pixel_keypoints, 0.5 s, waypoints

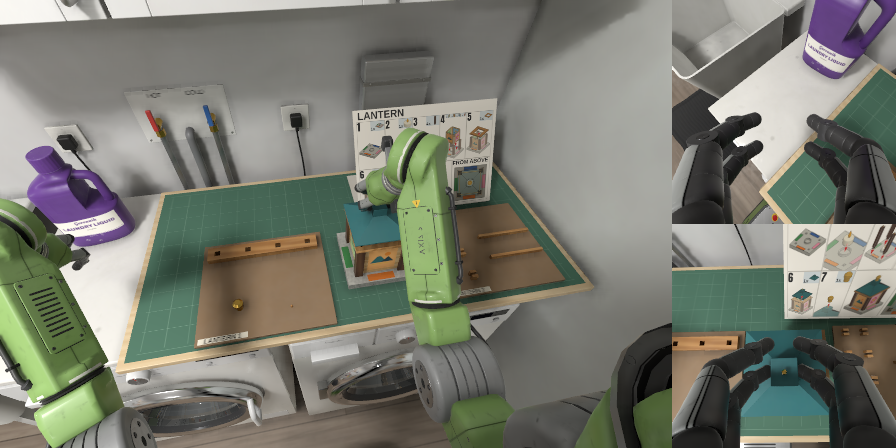R 93 -58 714, -10 14 98, 98 -14 12, 20, tips 19 -18 146, 18 18 147, -18 21 147, -18 -21 147. L -537 89 605, -46 29 84, 58 -62 54, 50, tips 18 33 146, 18 -33 146, -18 -33 147, -18 33 146. Base. Camera 714, 0 -66 -75

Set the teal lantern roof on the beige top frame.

R558446522535468518551464518t500500500i500500500m500477491r500522491 L196550499233552497198586503t501500500i500500500m500501500r500499500 B500501500
